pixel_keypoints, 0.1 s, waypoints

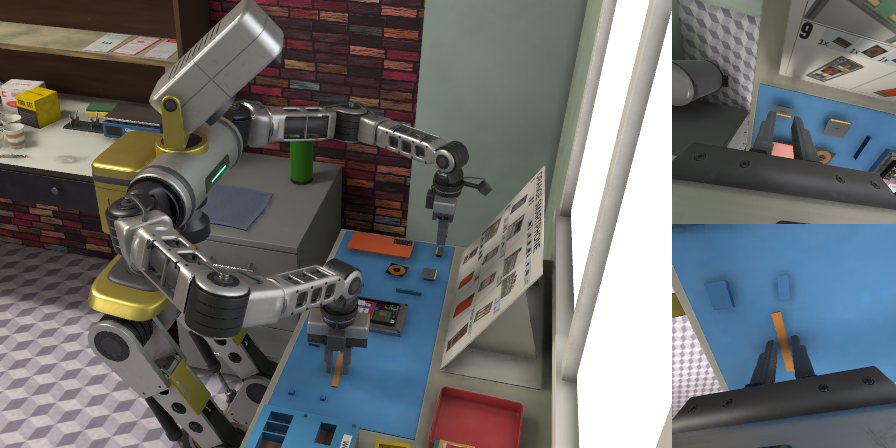R 3 274 1421, -2 85 53, 99 9 -10, 21. L 251 29 1744, -2 85 53, -25 51 -83, 23. Base. Camera 994, 2 -85 -53

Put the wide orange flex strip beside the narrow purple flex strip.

R502639500493710500508712501 L609451499603524500605510499 B500500500
